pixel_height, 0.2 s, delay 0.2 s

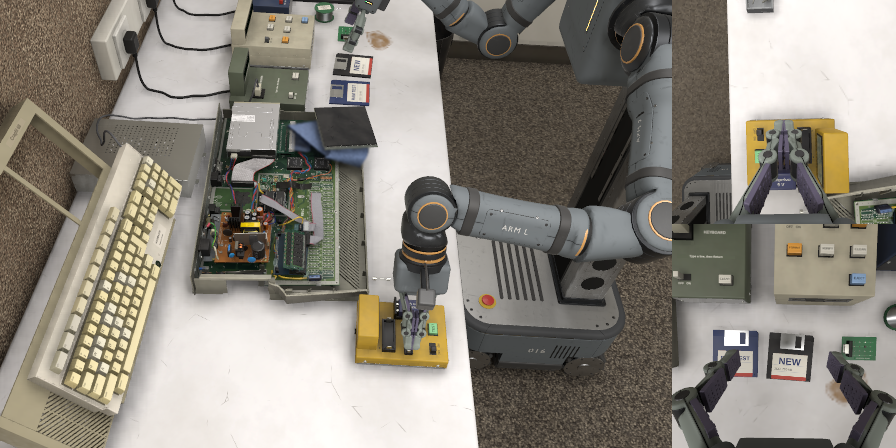R 58 835 1309, -35 94 1, 5 0 100, 106. L 149 850 505, -2 93 -37, -100 0 5, 0. Camera 926, 3 76 65, 100 -4 0

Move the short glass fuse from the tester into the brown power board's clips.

R347036091500500500500 L410343055500500500500
